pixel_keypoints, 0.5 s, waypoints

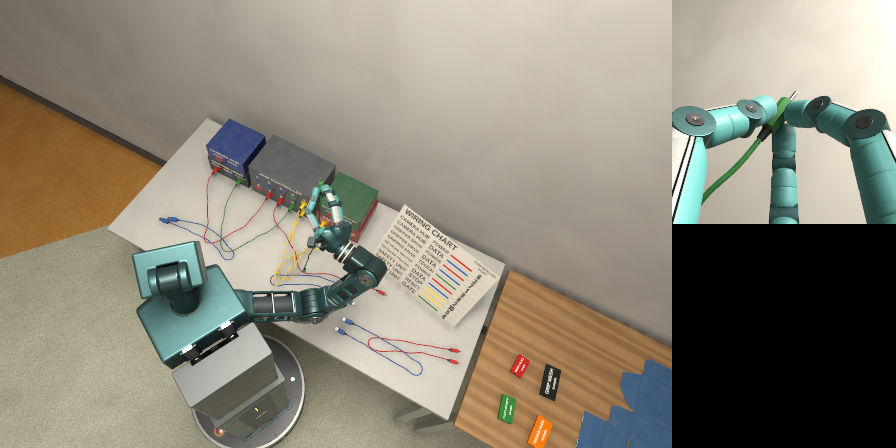R -34 -85 1134, -24 -97 0, 96 -24 -15, 9, tips 0 -15 152, 8 5 150, -13 7 153. Base. Camera 2449, 8 -46 -88

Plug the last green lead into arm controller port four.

R497517500483451499489448501t500504498i500500500m505497498 B500500500
